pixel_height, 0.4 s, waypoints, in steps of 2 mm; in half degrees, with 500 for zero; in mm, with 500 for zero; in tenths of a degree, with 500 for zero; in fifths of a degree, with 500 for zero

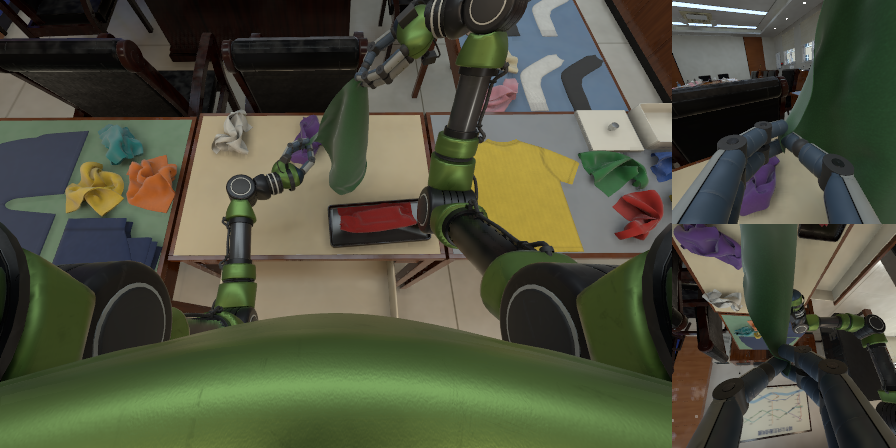R 57 407 482, -74 64 -19, 26 1 -96, 0, tips 0 -5 146, 12 3 148, -12 3 147. L -86 664 504, 44 7 90, 88 18 -44, 0, tips 0 4 146, 12 -4 148, -12 -5 147. Base. Head 0 69. Camera 1638, 0 93 36, 100 0 0

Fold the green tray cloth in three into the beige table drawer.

R383081612510530489500t500515492i500487494m500489495 L300141504502495530500t500484492i500513494m500511495 B500500500
